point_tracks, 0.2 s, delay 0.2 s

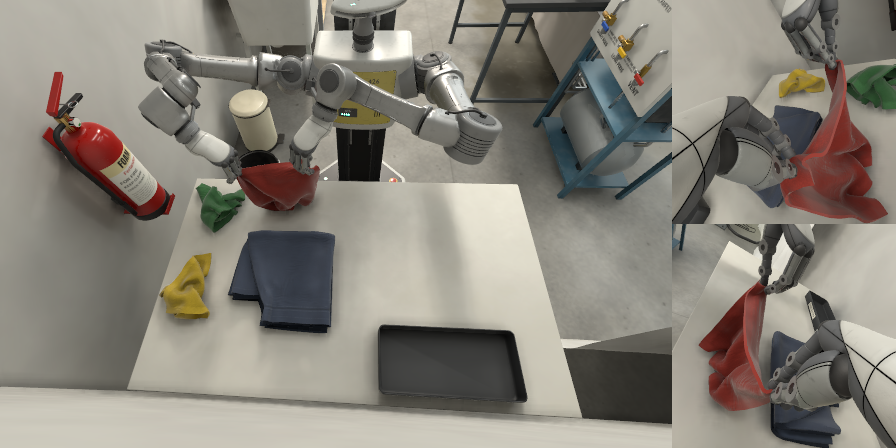R -290 -144 894, 9 50 86, 90 33 -29, 0, tips 18 48 135, 27 58 137, 6 45 132, -11 51 131. L -81 -169 886, 1 52 86, 66 -65 38, 0, tips 18 -49 134, 25 -68 134, 7 -63 137, -11 -60 132. Base. Camera 919, -4 -49 -87
0: (215.6, 141.8, 0.790)
1: (230.3, 171.4, 0.897)
2: (235.9, 173.4, 0.891)
3: (0.018, 0.048, 0.135)
4: (0.027, 0.058, 0.137)
5: (0.006, 0.045, 0.132)
6: (-0.011, 0.051, 0.131)
10: (301.8, 130.2, 0.783)
11: (308.6, 160.9, 0.890)
12: (303.6, 165.0, 0.882)
13: (0.018, -0.049, 0.134)
14: (0.025, -0.068, 0.134)
15: (0.007, -0.063, 0.137)
16: (-0.011, -0.060, 0.132)
base: (0.000, 0.000, 0.000)

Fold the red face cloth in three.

0: (217.9, 132.2, 0.748)
1: (233.2, 164.5, 0.854)
2: (238.6, 167.2, 0.847)
3: (0.025, 0.093, 0.108)
4: (0.018, 0.028, 0.122)
5: (0.005, 0.039, 0.127)
10: (312.8, 126.3, 0.740)
11: (318.4, 159.2, 0.846)
12: (313.1, 163.3, 0.839)
13: (0.024, -0.090, 0.109)
14: (0.022, -0.047, 0.126)
15: (0.006, -0.046, 0.129)
